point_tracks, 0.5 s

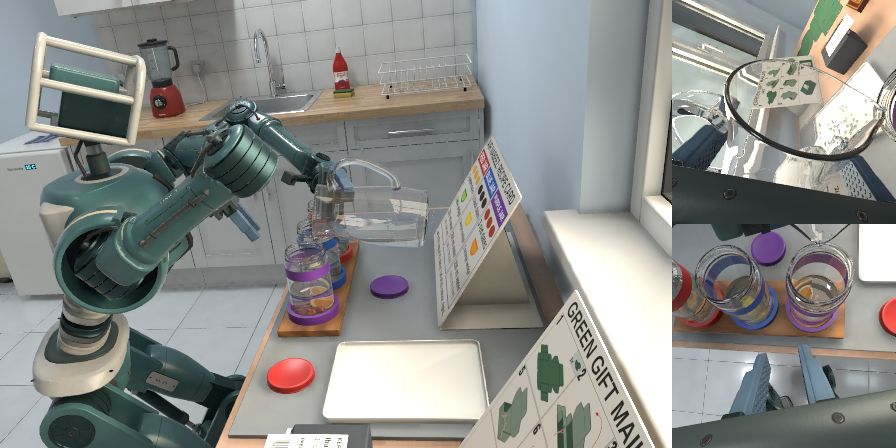R -170 14 1130, 57 73 37, 12 38 -92, 31. L 16 -21 1052, 27 48 -84, -7 88 48, 101. Base. Camera 637, -12 -91 -39
0: (213.5, 185.5, 1.085)
1: (252.2, 225.1, 1.153)
2: (251.8, 234.7, 1.106)
10: (327.2, 185.7, 1.153)
11: (341.1, 239.6, 1.081)
12: (346.0, 183.1, 1.024)
base: (0.000, 0.000, 0.000)

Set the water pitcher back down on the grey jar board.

0: (213.1, 185.5, 1.085)
1: (251.9, 224.9, 1.153)
2: (251.4, 234.5, 1.106)
10: (333.8, 183.2, 1.154)
11: (341.8, 236.5, 1.081)
12: (356.9, 186.1, 1.029)
